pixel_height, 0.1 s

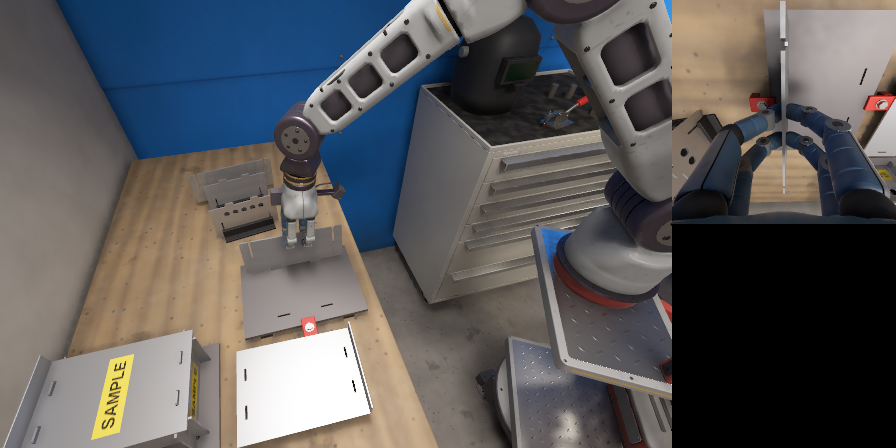R -86 509 460, -13 99 -6, 28 -2 -96, 0, tips 19 -4 146, 18 8 146, -18 6 145, -18 -6 145. Base. Camera 606, 0 71 70, 100 0 0

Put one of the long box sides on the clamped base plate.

R295240096500500500501t500528481i500461471m500462471r500536474 B500500500
